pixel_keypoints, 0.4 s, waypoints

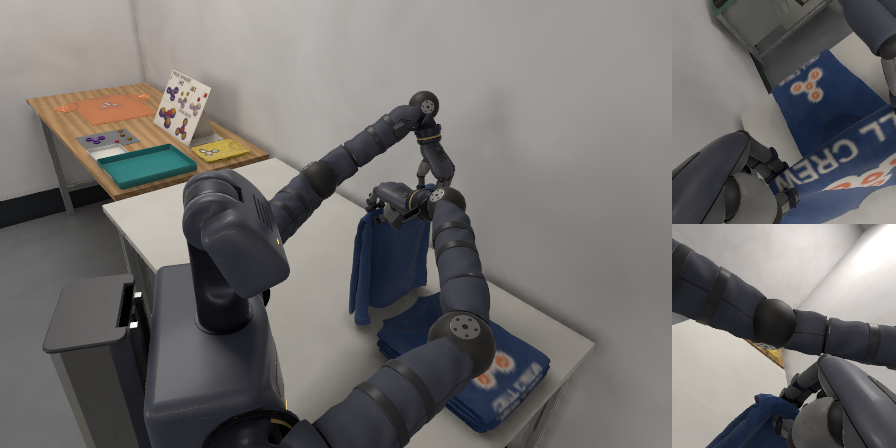R 90 -16 1067, -30 50 81, -50 -81 31, 2, tips 14 42 122, 18 59 126, 4 59 126, -13 55 123, -28 54 109. L 225 -75 1174, -23 71 67, -67 -61 41, 3, tips 19 -42 123, 21 -61 126, 4 -59 124, -13 -55 122, -27 -57 109. Base. Camera 876, 5 -85 -52

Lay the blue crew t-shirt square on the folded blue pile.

R606509431583557436579548434t505527486i501480492m501489495r500497499l500500500 L652457434627508440631514442t501473486i499520492m501507497r500501500l500500500 B500500500
